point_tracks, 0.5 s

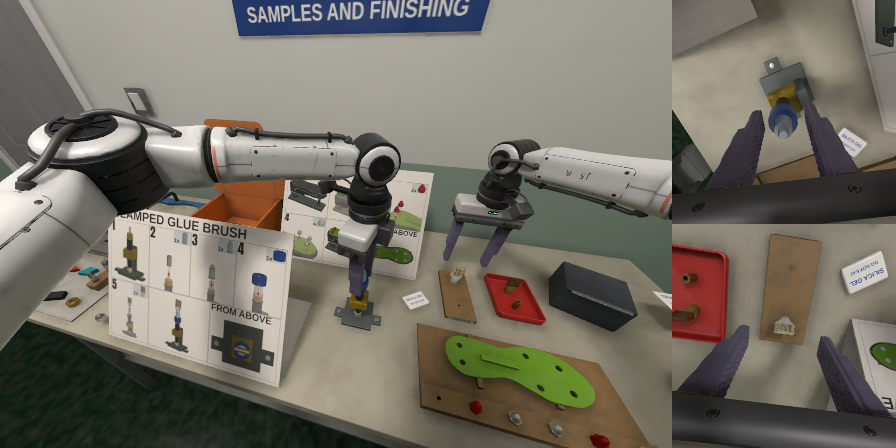R 328 85 568, 0 80 59, -97 -15 20, 77. L 53 116 470, 0 80 60, 47 -53 71, 45. Base. Camera 512, 0 -80 -60
0: (483.0, 217.9, 0.497)
1: (485.3, 260.0, 0.559)
2: (444.1, 253.2, 0.578)
10: (364.5, 234.3, 0.399)
11: (365.8, 268.0, 0.493)
12: (353.7, 289.9, 0.447)
base: (0.000, 0.000, 0.000)

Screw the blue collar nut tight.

0: (483.0, 218.0, 0.497)
1: (485.3, 260.1, 0.559)
2: (444.1, 253.3, 0.578)
10: (364.5, 234.5, 0.399)
11: (350.1, 269.5, 0.491)
12: (371.4, 289.0, 0.449)
